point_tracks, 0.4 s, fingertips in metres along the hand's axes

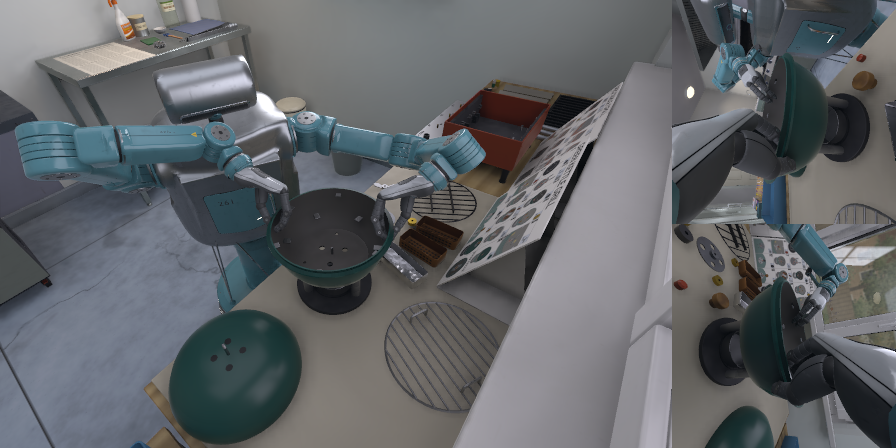R -137 4 762, 10 98 17, 97 -6 -23, 0, tips 15 40 124, 24 53 125, 5 54 125. L 113 21 727, -18 96 20, 98 19 -4, 0, tips 13 -40 124, 22 -53 125, 4 -54 126. Base. Camera 1492, -5 -73 -68
0: (267.4, 171.4, 0.742)
1: (270.2, 225.2, 0.764)
2: (278.5, 224.7, 0.760)
3 thumb: (0.015, 0.040, 0.124)
4 index: (0.024, 0.053, 0.125)
5 middle: (0.005, 0.054, 0.125)
10: (399.5, 177.8, 0.703)
11: (391.8, 233.9, 0.726)
12: (382.7, 232.1, 0.727)
13 thumb: (0.013, -0.040, 0.124)
14 index: (0.022, -0.053, 0.125)
15 middle: (0.004, -0.054, 0.126)
base: (0.000, 0.000, 0.000)

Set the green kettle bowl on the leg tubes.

0: (268.6, 172.3, 0.743)
1: (270.8, 225.9, 0.765)
2: (279.0, 225.5, 0.761)
3 thumb: (0.016, 0.062, 0.114)
4 index: (0.021, 0.042, 0.120)
5 middle: (0.005, 0.043, 0.119)
10: (400.2, 179.2, 0.704)
11: (392.9, 235.1, 0.728)
12: (383.7, 233.3, 0.728)
13 thumb: (0.016, -0.066, 0.112)
14 index: (0.020, -0.041, 0.119)
15 middle: (0.005, -0.041, 0.119)
